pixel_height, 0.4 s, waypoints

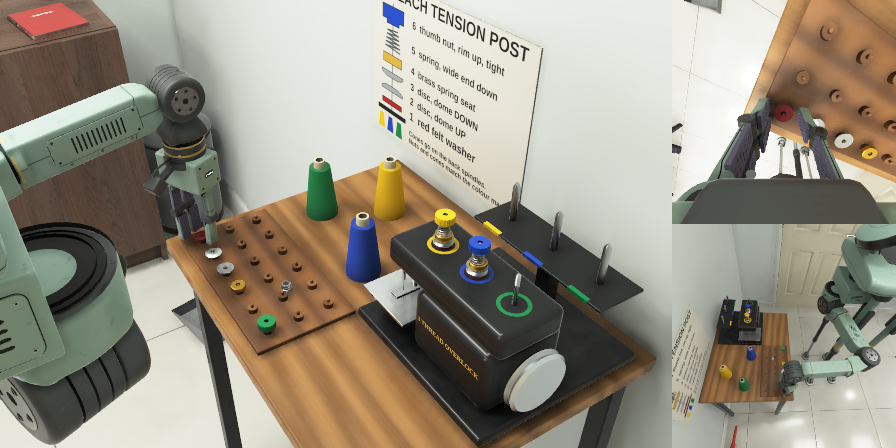R -248 687 929, 0 100 0, 84 0 -54, 36. Base. Camera 715, -2 59 80, 100 3 0

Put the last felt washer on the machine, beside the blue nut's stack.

R199227028500500500481 B500500500
